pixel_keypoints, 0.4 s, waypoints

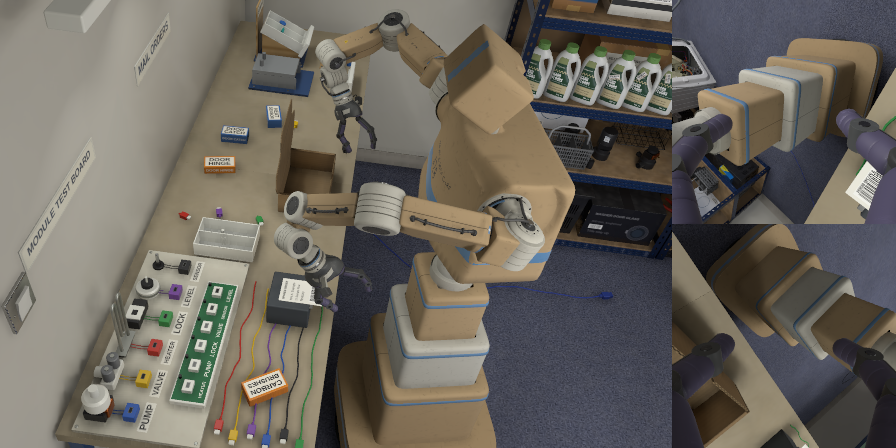R 76 -240 2059, 35 87 34, 77 -6 -64, 76, tips 0 -46 146, 0 46 146. L 34 174 1582, 54 59 61, -83 51 23, 81, tips 0 49 146, 0 -48 147. Base. Camera 1428, 8 -71 -70

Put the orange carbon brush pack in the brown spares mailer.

R510329501512386499535380502t500500500i500501500 L486565501495623501532590500t500501500i500500500 B523394541
